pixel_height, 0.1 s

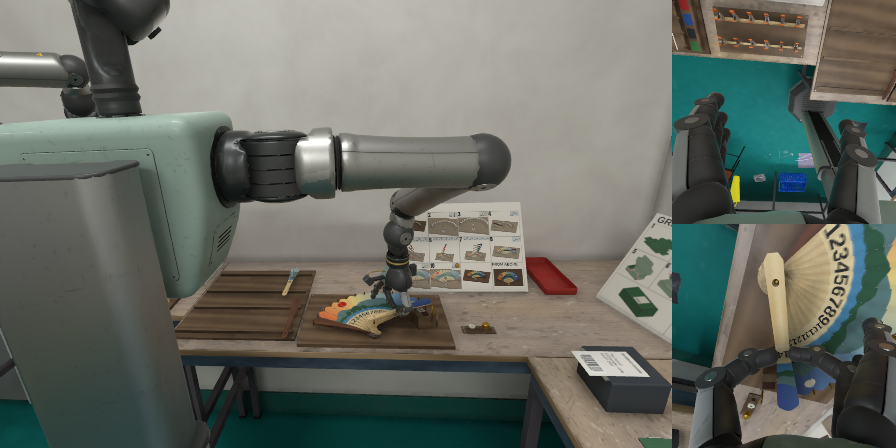R 137 573 883, -1 100 5, -39 -5 92, 9, tips 0 -15 129, 23 89 139, 0 11 131, -23 89 139. L -658 216 995, 0 100 -1, 100 0 -10, 126, tips 0 76 145, 23 -74 147, 0 -74 147, -23 -74 147. Base. Camera 632, -2 33 94, 100 5 0

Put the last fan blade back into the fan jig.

R395310057500500500491t500503499i500500500m500497498r500501500 L101188416500500500500 B500500500
